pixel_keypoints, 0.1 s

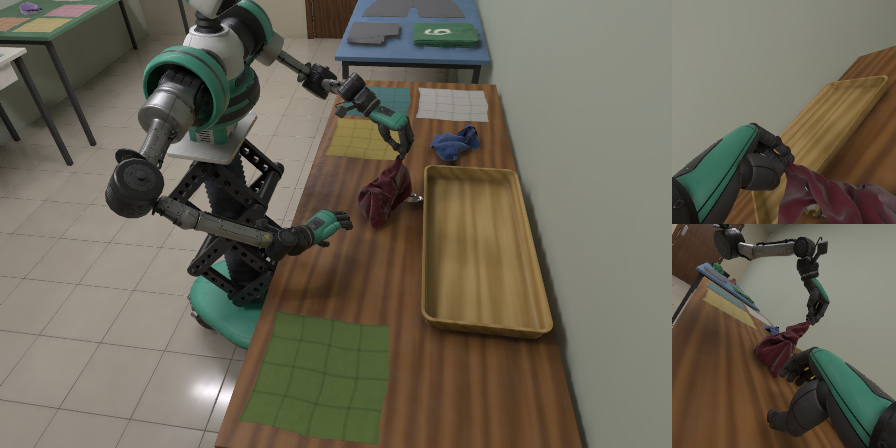R -9 25 1227, 37 36 86, 54 -83 11, 49, tips 15 15 124, 21 79 126, 4 79 126, -13 80 122, -27 82 109. L 177 -198 1262, 30 81 50, -80 -7 59, 0, tips 15 -57 117, 25 -59 126, 4 -52 124, -12 -50 121, -28 -52 110. Base. Camera 1680, -3 -75 -66

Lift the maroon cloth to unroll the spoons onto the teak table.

R478488500490526500502498500t500500500i500500500m500501500r500500500l500500500 L548331499556391498562391498t504483489i494524490m501507496r500500500l500500500
